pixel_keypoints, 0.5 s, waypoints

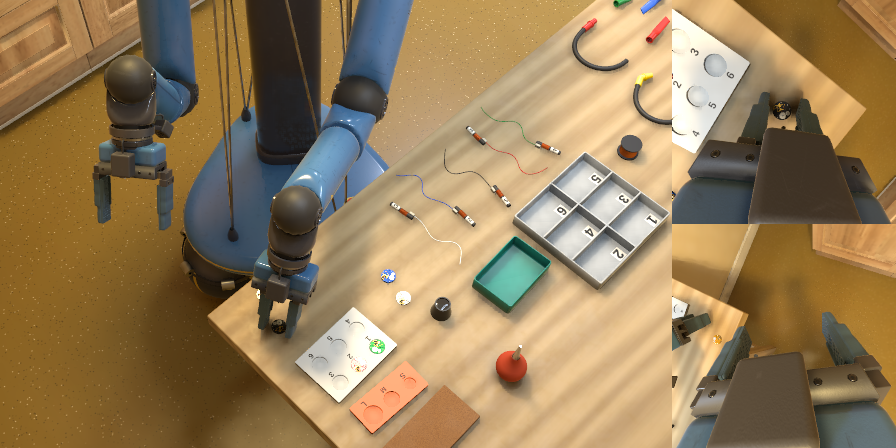R -326 -10 1441, -4 95 31, -98 -11 19, 94. L -96 165 1474, -16 83 53, -94 -29 17, 37. Camera 2156, 2 -53 -85

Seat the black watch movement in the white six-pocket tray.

R297381500 L451560503429643501453655503
